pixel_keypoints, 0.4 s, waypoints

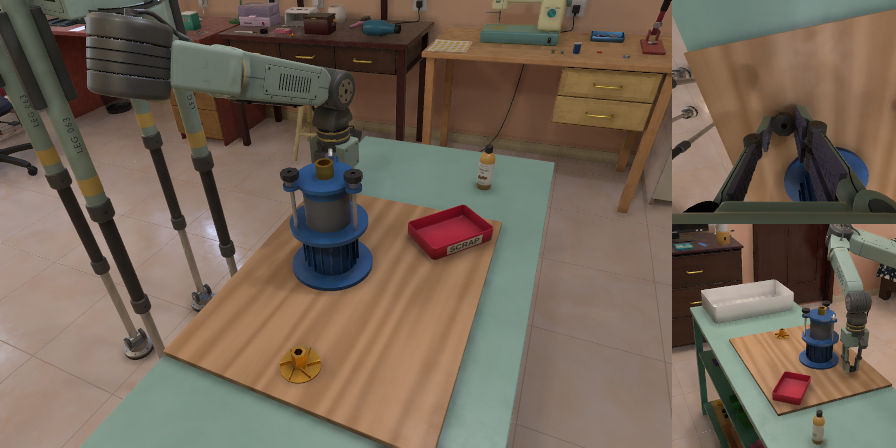R 4 -45 959, 6 81 58, 81 30 -50, 27. Base. Camera 572, -6 -81 -58

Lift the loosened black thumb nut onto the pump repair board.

R498404513498477505505481519 B500500500
